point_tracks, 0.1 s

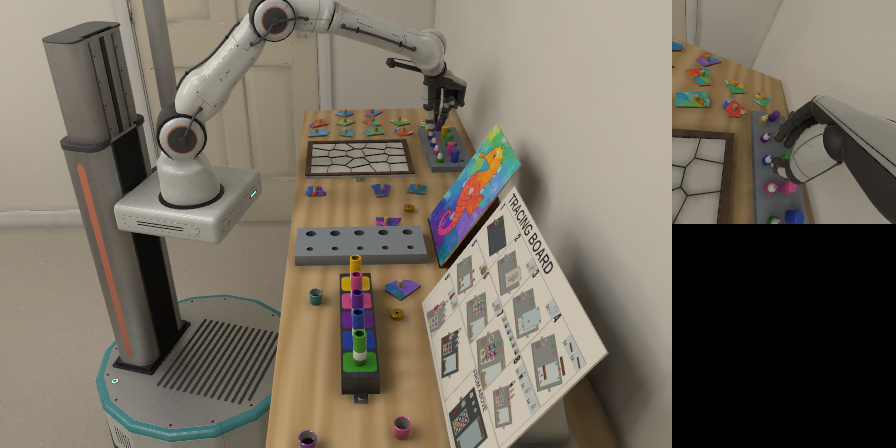R 295 -306 1787, 4 83 55, 50 -50 71, 29, tips 21 41 176, 34 92 178, 9 92 178, -14 57 94, -30 55 85. Base. Camera 766, -2 -86 -52
0: (436.2, 81.5, 1.721)
1: (431.0, 123.5, 1.769)
2: (437.2, 117.4, 1.804)
3: (0.021, 0.041, 0.176)
4: (0.034, 0.092, 0.178)
5: (0.009, 0.092, 0.178)
6: (-0.014, 0.057, 0.094)
7: (-0.030, 0.055, 0.085)
base: (0.000, 0.000, 0.000)

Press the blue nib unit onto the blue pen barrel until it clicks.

0: (436.0, 81.7, 1.720)
1: (430.8, 123.7, 1.769)
2: (437.1, 117.5, 1.804)
